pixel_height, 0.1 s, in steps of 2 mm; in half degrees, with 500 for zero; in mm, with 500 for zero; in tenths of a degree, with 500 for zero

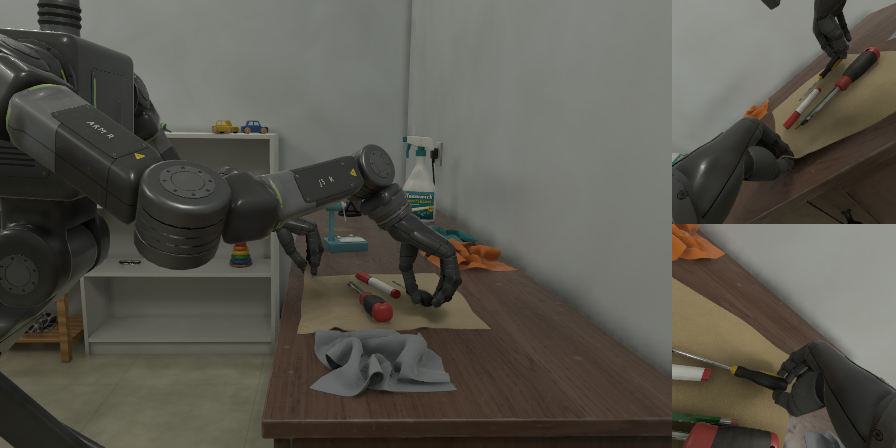R 147 269 828, 0 100 0, 100 0 4, 16, tips 15 32 124, 21 64 126, 3 63 125, -12 57 121, -27 59 109. L -49 285 1043, 31 95 1, -95 31 -3, 0, tips 15 -42 125, 22 -55 127, 3 -48 126, -13 -47 122, -27 -49 110. Base. Camera 1108, 0 18 98, 100 -1 0

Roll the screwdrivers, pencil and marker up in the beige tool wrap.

R424300415500500500485t500518494i499488496m501494498r500500500l500500500 L308267411t501477491i498515494m501507496r500499500l500500500 B500500500
